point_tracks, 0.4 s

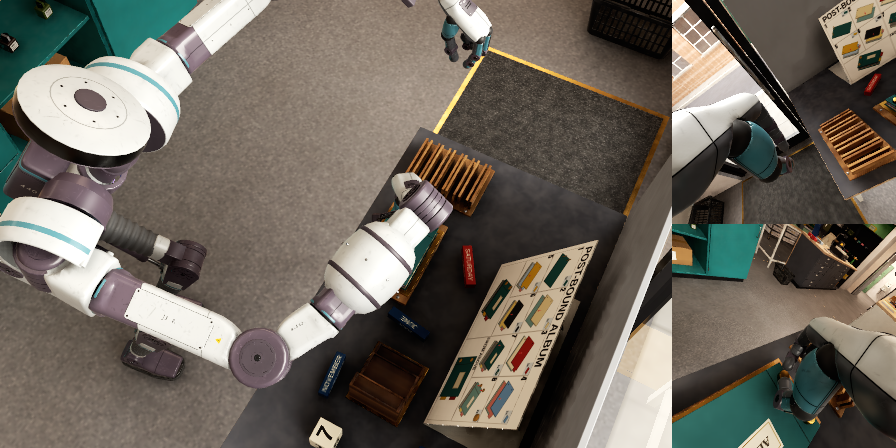R 156 -26 1687, 1 49 87, -5 -87 49, 4, tips 24 39 134, 27 73 136, 8 54 93. L 288 -381 1636, 1 49 87, -87 -43 25, 2, tips 21 -41 153, 24 -74 155, 9 -54 92. Base. Camera 2372, -1 -49 -87
0: (404.8, 184.8, 1.582)
1: (401.5, 216.4, 1.681)
2: (400.5, 207.6, 1.693)
3: (0.024, 0.039, 0.134)
4: (0.027, 0.073, 0.136)
5: (0.008, 0.054, 0.093)
10: (468.8, 18.3, 1.531)
11: (456.1, 55.3, 1.639)
12: (465.0, 58.9, 1.633)
13: (0.021, -0.041, 0.153)
14: (0.024, -0.074, 0.155)
15: (0.009, -0.054, 0.092)
base: (0.000, 0.000, 0.000)

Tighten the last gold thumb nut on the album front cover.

0: (405.1, 185.3, 1.583)
1: (400.4, 216.0, 1.683)
2: (401.9, 208.8, 1.692)
3: (0.025, 0.043, 0.132)
4: (0.027, 0.070, 0.134)
5: (0.008, 0.054, 0.090)
10: (468.8, 18.2, 1.532)
11: (456.1, 55.2, 1.639)
12: (465.1, 58.8, 1.633)
13: (0.022, -0.041, 0.153)
15: (0.009, -0.054, 0.093)
base: (0.000, 0.000, 0.001)
